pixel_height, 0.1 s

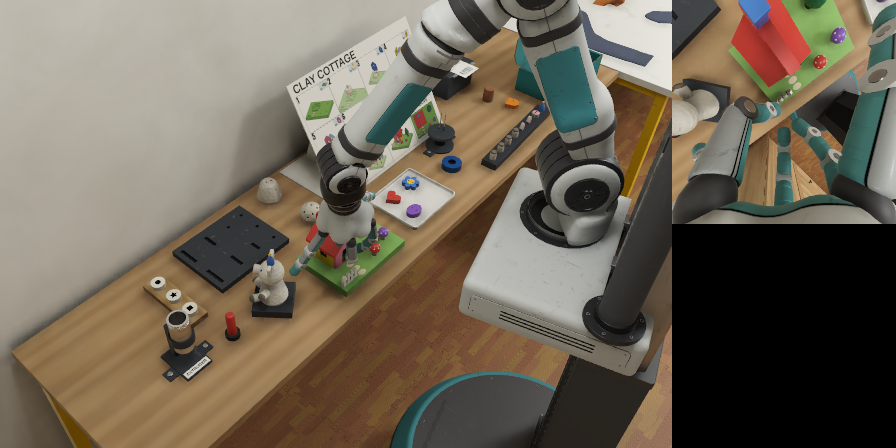R 23 951 913, 5 97 23, 74 11 -66, 21, tips 0 -19 147, 112 -36 130, 10 15 147, -11 15 146, -109 -35 133. Base. Camera 1083, 0 70 72, 100 0 0

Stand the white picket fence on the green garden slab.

R346228178489500503521t500489500i501500499m507510500r493510500l498499498 B500500500
